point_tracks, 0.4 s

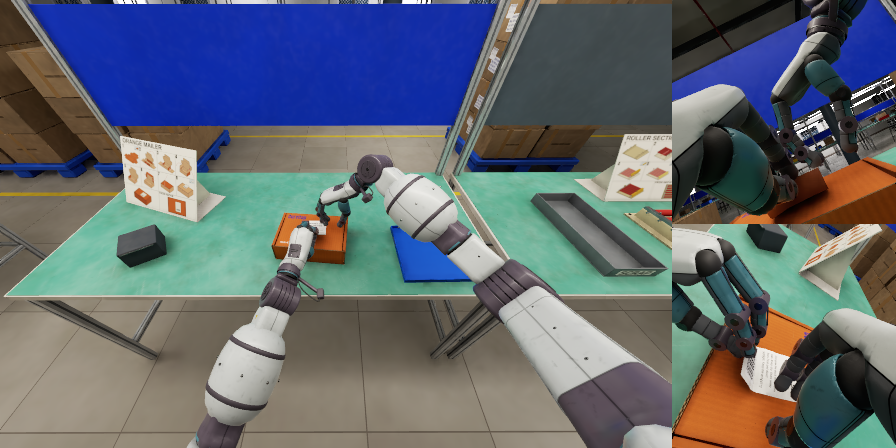R -11 -9 807, -4 73 68, -96 -21 18, 30, tips 21 33 153, 30 83 154, 6 83 154. L -79 37 770, 19 -18 97, -3 98 19, 0, tips 22 -49 153, 30 -65 155, 6 -64 154. Base. Head 0 45. Camera 689, 0 -71 -71
0: (333.0, 193.1, 0.726)
1: (338.6, 222.0, 0.803)
2: (325.3, 219.1, 0.812)
3: (0.021, 0.033, 0.153)
4: (0.030, 0.083, 0.154)
5: (0.006, 0.083, 0.154)
10: (300.4, 243.3, 0.654)
11: (312.1, 236.7, 0.772)
12: (312.2, 231.0, 0.768)
13: (0.022, -0.049, 0.153)
14: (0.030, -0.065, 0.155)
15: (0.006, -0.064, 0.154)
base: (0.000, 0.000, 0.000)
head: (-0.002, 0.785)

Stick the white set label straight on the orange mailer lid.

0: (337.0, 199.8, 0.738)
1: (342.1, 227.7, 0.815)
2: (329.0, 224.8, 0.824)
3: (0.021, 0.033, 0.154)
4: (0.030, 0.083, 0.155)
10: (300.5, 243.2, 0.654)
11: (312.1, 236.7, 0.772)
12: (312.2, 231.0, 0.768)
13: (0.021, -0.057, 0.151)
14: (0.029, -0.061, 0.153)
15: (0.006, -0.062, 0.152)
